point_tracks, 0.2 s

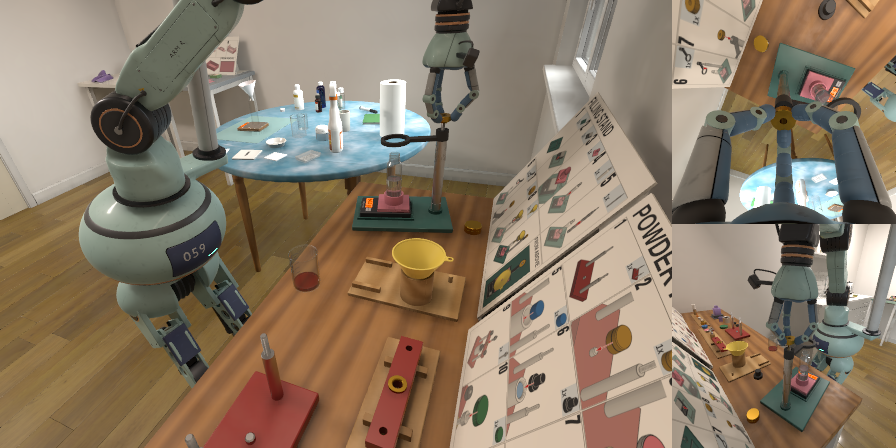R 217 -220 751, 6 86 51, -93 -14 34, 22, tips 0 -20 145, 16 9 145, -16 9 144. Base. Camera 463, -6 -85 -53
0: (448.6, 48.2, 0.690)
1: (453.8, 114.0, 0.744)
2: (432.5, 113.2, 0.758)
3: (0.000, -0.020, 0.145)
4: (0.016, 0.009, 0.145)
5: (-0.016, 0.009, 0.144)
base: (0.000, 0.000, 0.000)

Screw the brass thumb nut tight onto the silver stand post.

0: (448.6, 51.6, 0.693)
1: (449.9, 116.8, 0.749)
2: (436.1, 116.2, 0.758)
3: (0.000, -0.003, 0.136)
4: (-0.005, -0.003, 0.131)
5: (0.006, -0.003, 0.131)
